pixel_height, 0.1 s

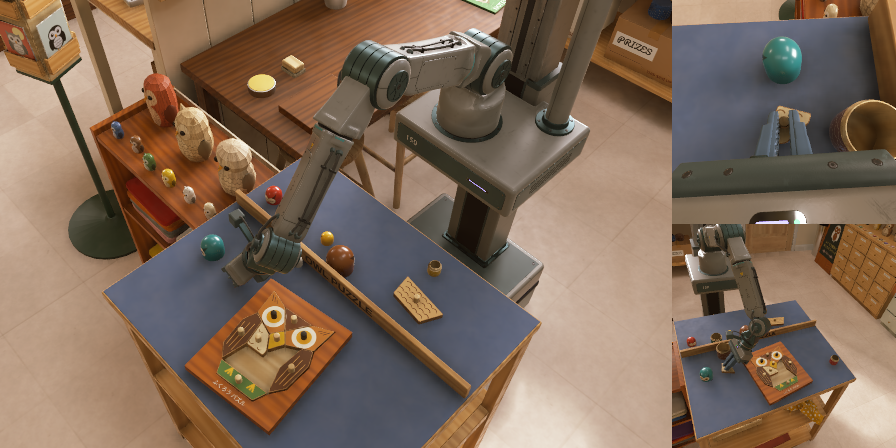R -200 1113 784, -45 79 41, 67 0 74, 10. Camera 1144, 0 78 63, 100 -1 0

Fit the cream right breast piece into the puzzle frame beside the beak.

R236259060500494500490
